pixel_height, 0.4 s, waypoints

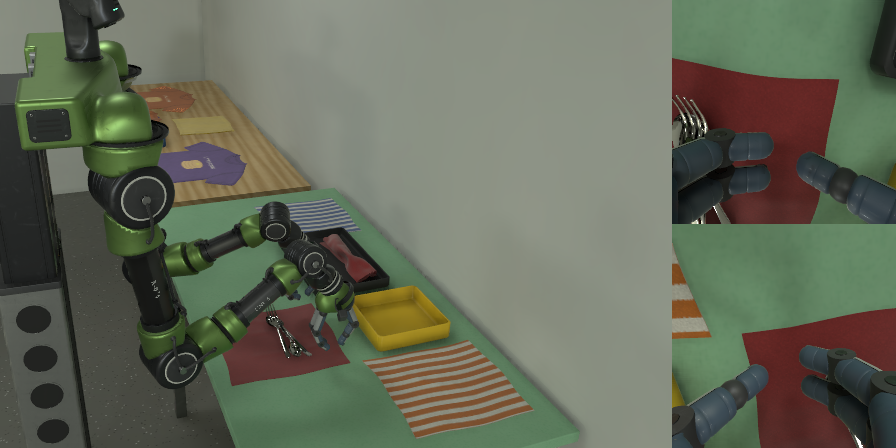R 22 954 1391, 0 100 0, -95 0 -31, 22, tips 0 -20 145, 12 19 147, -12 19 147. L -59 956 1587, 0 100 0, 92 0 40, 15, tips 0 17 129, 12 -15 130, -12 -15 130. Base. Camera 1014, 1 43 90, 100 -3 0

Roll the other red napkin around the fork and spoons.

R331340056500498500501t500499500i500500500m500500500 L302291055500501500501t500500500i500500500m500500500 B500500500
